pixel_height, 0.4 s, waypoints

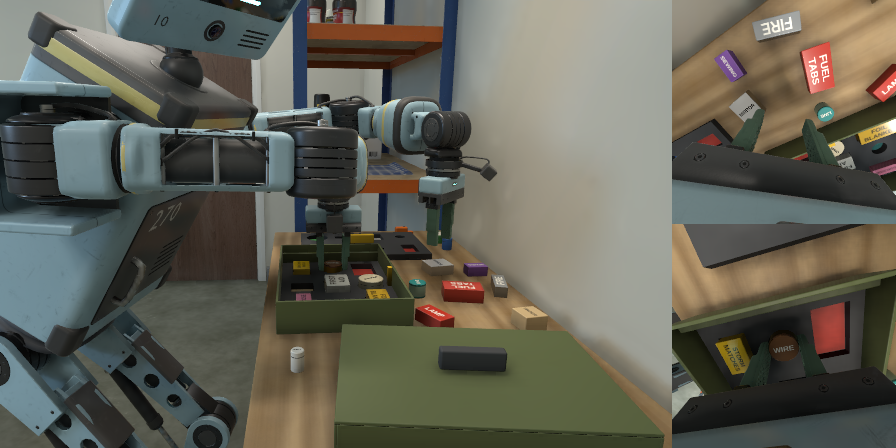R -3 311 941, 0 100 1, 100 0 9, 38. L 209 240 909, 0 100 0, -60 0 -80, 54. Base. Camera 341, 0 23 97, 100 -1 0

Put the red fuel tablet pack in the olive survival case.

R332263030500500500497 L460265062500444500500 B500500500
